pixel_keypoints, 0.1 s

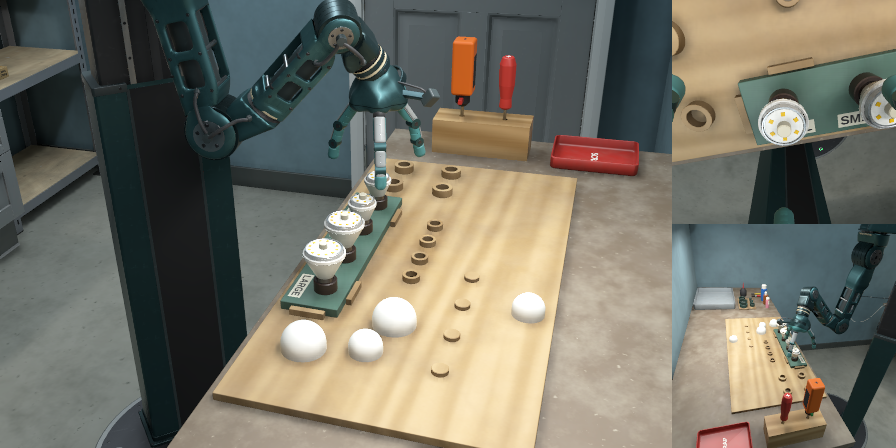R 69 -106 1323, 2 89 46, -86 25 -44, 148, tips 0 -84 153, 72 42 153, -72 42 153. Base. Camera 642, -3 -88 -47

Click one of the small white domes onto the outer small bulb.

R541297498583387497498419498t500505500i498499500m502499500 B500500500
